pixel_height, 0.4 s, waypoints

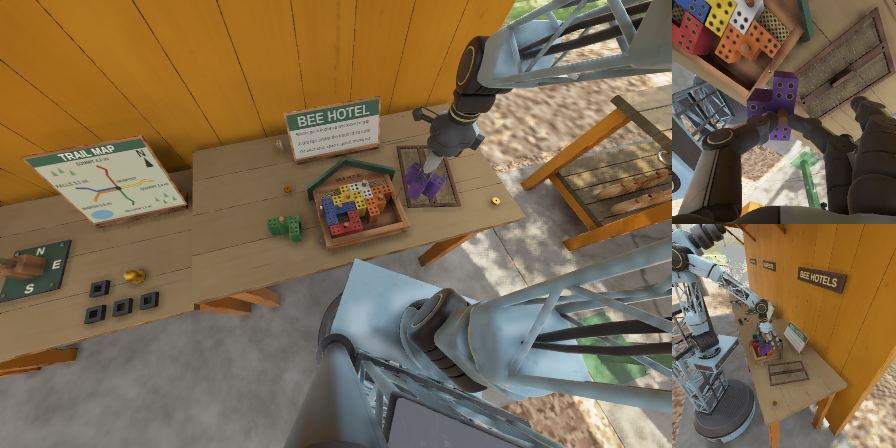R 272 512 409, 4 100 3, 63 -5 78, 9, tips 0 -18 174, 30 95 176, 0 14 175, -30 95 177. Base. Camera 760, 0 91 41, 100 0 0

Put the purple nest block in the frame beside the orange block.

R417170258499542500491t500521490i500500500m500468483r500500500 B500500500
